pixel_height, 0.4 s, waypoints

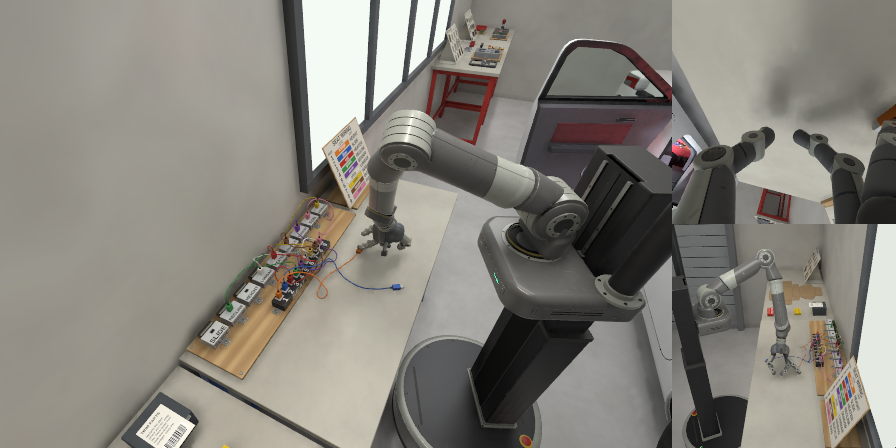R 217 905 929, 29 89 34, -93 17 34, 24, tips 0 -25 176, 30 125 156, 0 23 178, -30 124 157. Base. Camera 951, 0 65 76, 100 1 0

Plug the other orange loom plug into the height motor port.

R403251045499500498501t500500500i500498501m500500500r500500500 B500500500
